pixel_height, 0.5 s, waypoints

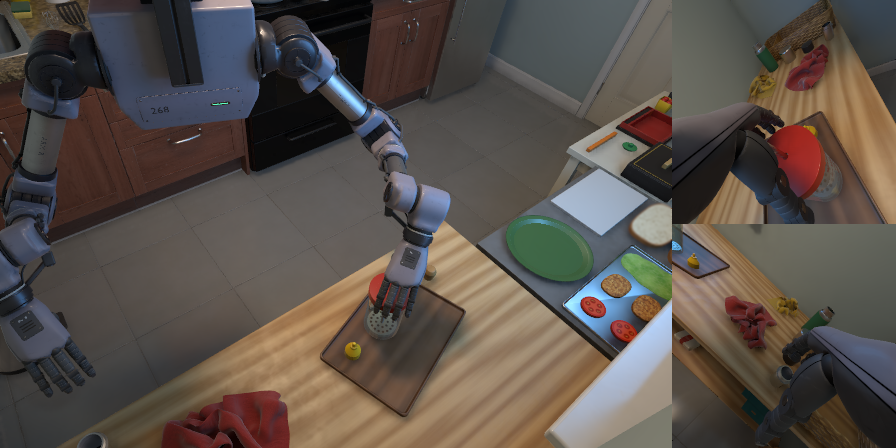R -443 800 372, 0 100 0, 74 0 -67, 96, tips 15 -12 123, 26 105 124, 5 106 125, -16 106 122, -40 102 103. L 185 838 570, 0 100 2, 42 -2 91, 96, tips 15 17 120, 27 -111 122, 5 -112 123, -17 -111 119, -40 -102 103. Base. Camera 998, 5 74 67, 100 -7 0

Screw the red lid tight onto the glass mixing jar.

R068354198500500500500t500500500i500500500m500500500r500500500 L390289160499375499500t500501499i500500500m500501500r500500500l499497498
